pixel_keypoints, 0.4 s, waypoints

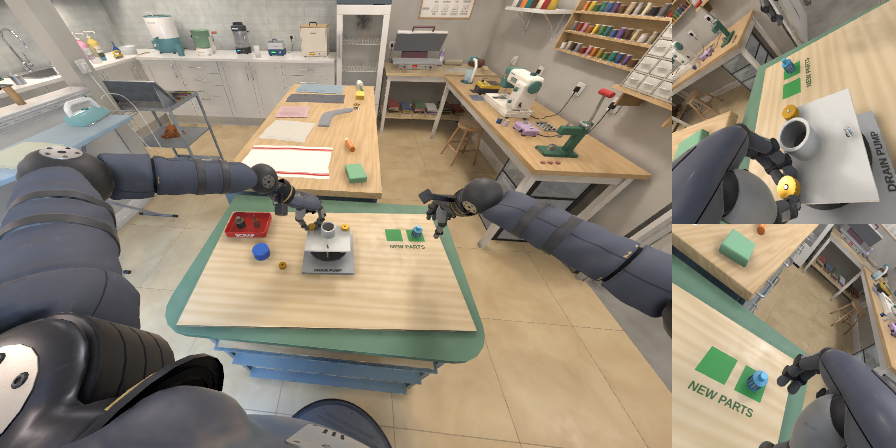R 294 3 670, 0 70 72, 12 -71 69, 59, tips 14 9 124, 24 84 126, 6 83 125, -10 40 66, -21 39 59. L -77 6 709, 1 70 71, -92 28 -26, 15, tips 15 -32 123, 24 -61 124, 6 -63 125, -10 -43 55, -22 -42 51. Base. Head 22 46. Camera 645, 0 -70 -72

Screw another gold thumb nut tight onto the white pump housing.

R611452500599513505594488496t500500500i500500500m500501500r500500500l500500500 L471455497468505491481495505t500505500i500496500m500495500r500500500l500500500 B500500500
